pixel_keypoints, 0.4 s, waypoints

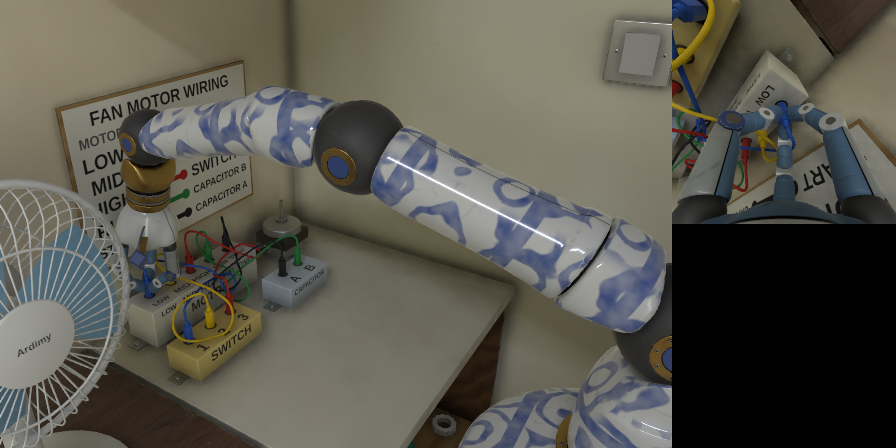R -292 90 928, -18 81 55, -90 -36 24, 6, tips 0 -11 145, 9 7 146, -9 6 145. Base. Camera 586, 0 -89 -45

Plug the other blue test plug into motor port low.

R313493503321593502304581503t500493501i506502500m494502500 B500500500
